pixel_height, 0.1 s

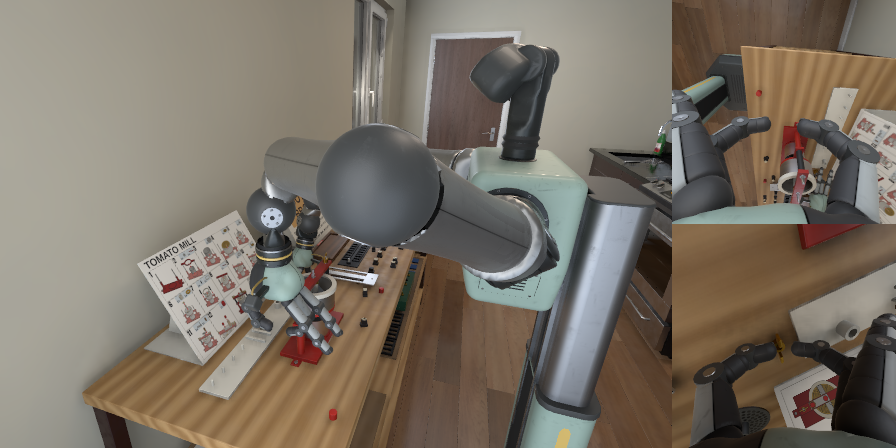R -124 649 1068, -16 96 -22, -54 -28 -80, 14, tips 0 -17 129, 23 98 133, 0 15 131, -23 101 131. L -99 422 550, 1 100 1, -94 0 33, 27, tips 0 23 129, 23 -100 131, 0 -21 131, -23 -102 129. Base. Camera 676, 0 36 93, 100 -1 0

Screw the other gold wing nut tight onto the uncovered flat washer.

R297292014500499500499t500500500i500506495m500499501r500502498 L279331254500500500501t500500500i500497497m500500500r500500500 B500500500
